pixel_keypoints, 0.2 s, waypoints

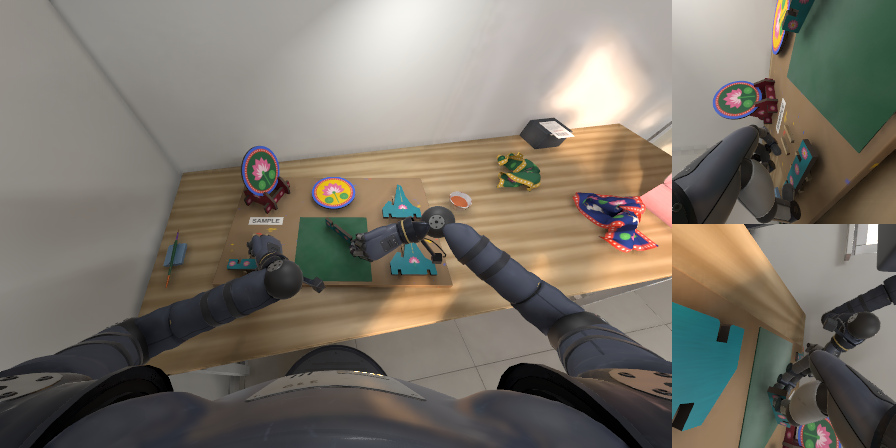R 63 60 643, -53 -4 85, -70 58 -41, 4, tips 15 36 124, 23 55 125, 7 55 125, -10 43 56, -22 42 51. L -213 100 616, -66 40 64, -3 83 -55, 27, tips 16 -18 106, 16 -76 107, 6 -43 74, -10 -40 66, -21 -39 60. Camera 615, 0 -58 -82

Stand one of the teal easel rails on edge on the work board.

R550543518522530510518535516t502518493i498490496m499491496r501500500l500500500 L440535523417570518421542524t500501500i500500500m500500500r500500500l500500500
